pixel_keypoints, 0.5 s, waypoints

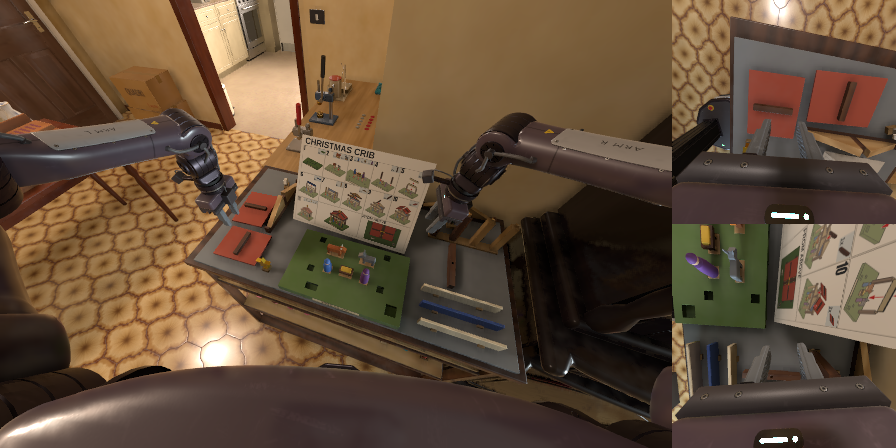R 271 -4 638, -18 55 81, 18 -80 58, 37. L -322 -23 687, 0 61 79, 24 -77 59, 36. Base. Head 4 52. Camera 674, 0 -61 -79

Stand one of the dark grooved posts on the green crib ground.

R653426545621478540621459538 L378444500 B500500500
